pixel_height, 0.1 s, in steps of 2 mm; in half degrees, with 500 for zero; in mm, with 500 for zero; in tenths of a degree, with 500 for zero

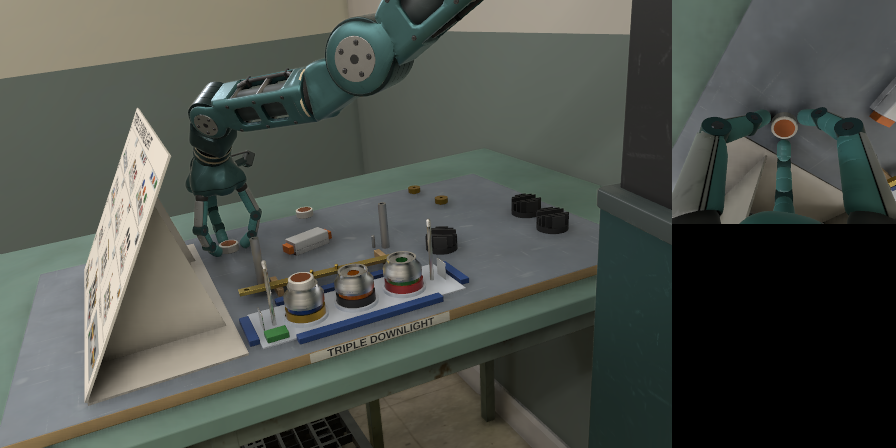R -228 365 923, 0 100 0, 51 0 -86, 39, tips 0 -27 153, 24 14 153, -25 15 152. Base. Camera 1219, -4 36 93, 99 11 0

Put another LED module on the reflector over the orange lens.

R227240427500500500491t500505500i495497500m504498500 B500500500
